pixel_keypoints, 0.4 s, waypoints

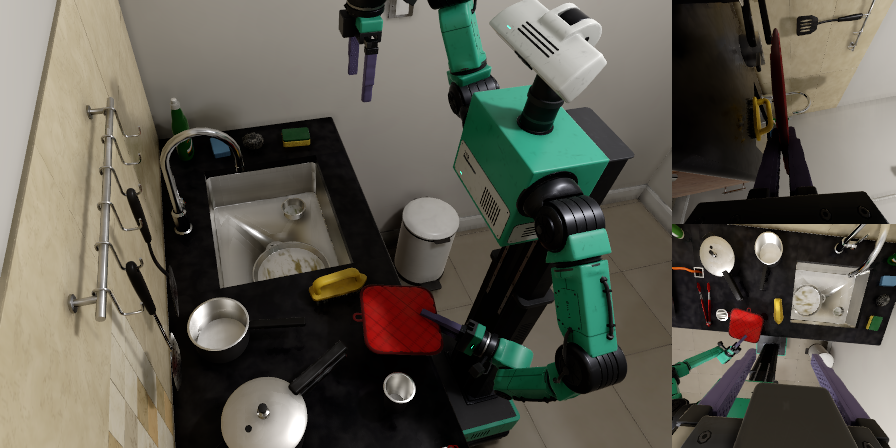R 44 -267 955, -3 66 75, -25 -73 63, 80. L 214 222 1233, -89 -41 20, 15 -67 -72, 8. Camera 2015, 3 -66 -75

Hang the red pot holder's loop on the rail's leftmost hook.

R527194500 L604672398564612404560619400
